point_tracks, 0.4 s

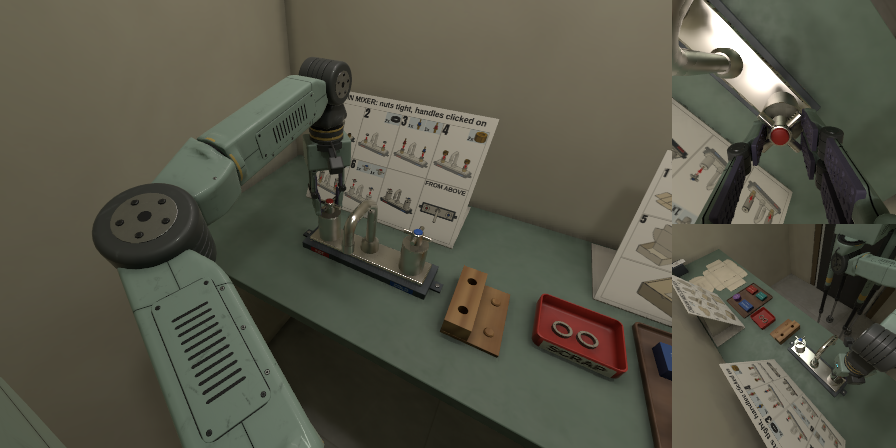R -18 -49 684, 0 77 64, -97 15 -18, 36. Base. Head 31 40. Camera 523, 0 -77 -64
0: (325.8, 149.5, 0.607)
1: (339.3, 198.7, 0.689)
2: (314.2, 202.3, 0.678)
base: (0.000, 0.000, 0.000)
head: (0.544, 0.691)

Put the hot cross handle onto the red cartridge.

0: (325.6, 148.5, 0.606)
1: (343.5, 197.3, 0.689)
2: (309.8, 202.2, 0.675)
